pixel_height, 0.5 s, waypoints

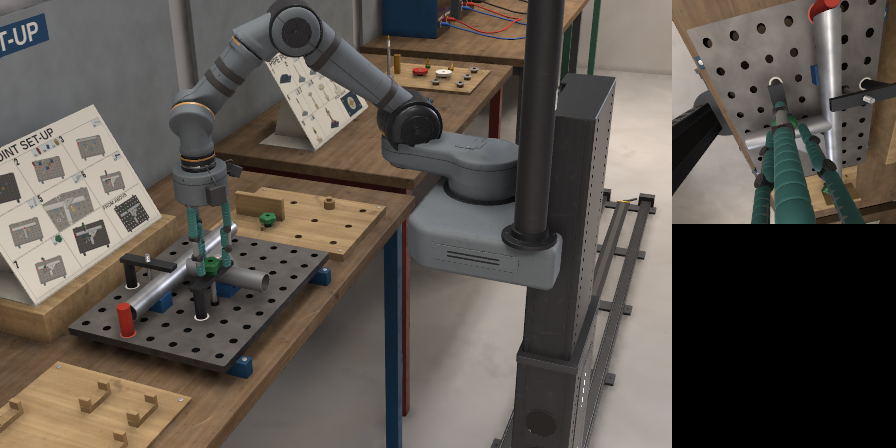R -273 789 1436, 0 100 0, -100 0 -9, 48. Base. Camera 917, -2 45 89, 100 4 0

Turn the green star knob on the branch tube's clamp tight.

R209260128500500500480 B500500500
